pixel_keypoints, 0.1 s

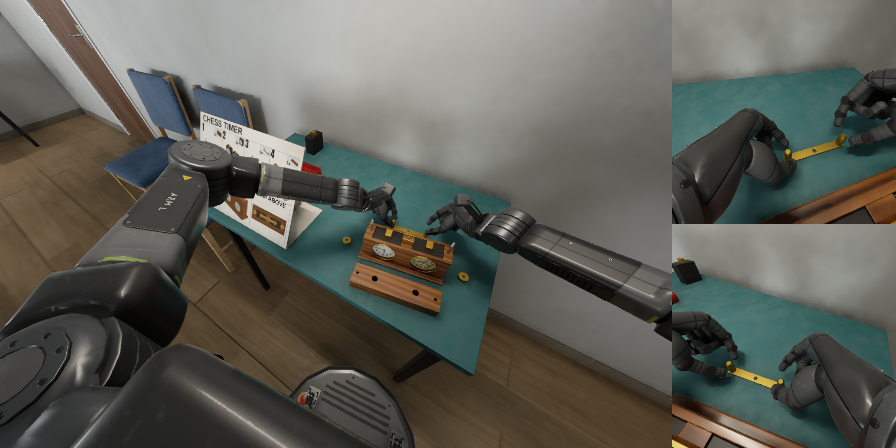R 277 7 657, -48 39 79, 38 -71 59, 13, tips 15 26 124, 16 64 126, 7 45 64, -10 42 57, -22 42 52. L 177 -14 698, 53 69 50, -38 72 -59, 11, tips 15 -28 124, 16 -65 126, 6 -45 64, -10 -41 57, -22 -41 52. Base. Camera 1345, -3 -65 -76

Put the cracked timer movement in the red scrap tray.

R638456437597496442597480452t500498500i498506500m500499504r500499504l501498506 L539440479555493477558479485t500503500i500496500m500501504r500501506l500501503 B500500500
